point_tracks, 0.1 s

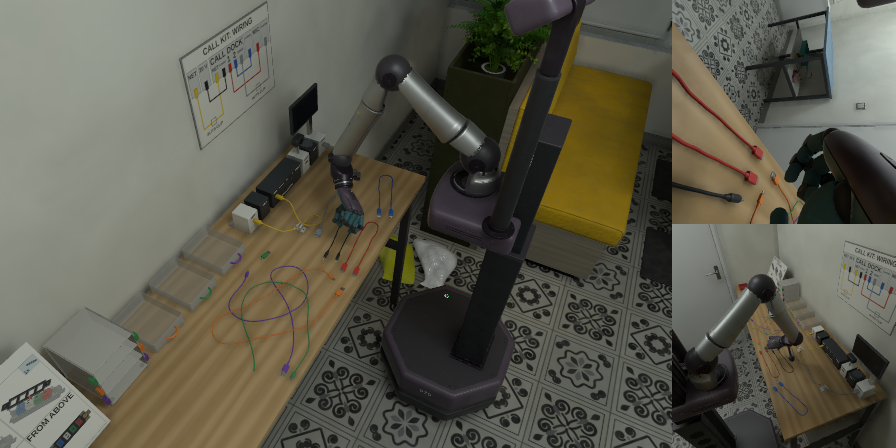R 24 22 1660, -40 90 20, 75 44 -50, 14, tips 17 26 107, 18 68 108, 6 43 75, -10 40 66, -22 39 59. Base. Camera 2112, 0 -70 -72
0: (357.5, 196.2, 1.636)
1: (338.4, 227.6, 1.668)
2: (346.5, 232.3, 1.651)
3: (0.017, 0.026, 0.107)
4: (0.018, 0.068, 0.108)
5: (0.006, 0.043, 0.075)
6: (-0.010, 0.040, 0.066)
7: (-0.022, 0.039, 0.059)
base: (0.000, 0.000, 0.000)

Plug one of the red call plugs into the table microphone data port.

0: (354.7, 212.6, 1.614)
1: (338.6, 246.7, 1.636)
2: (348.1, 250.4, 1.624)
7: (-0.021, 0.039, 0.059)
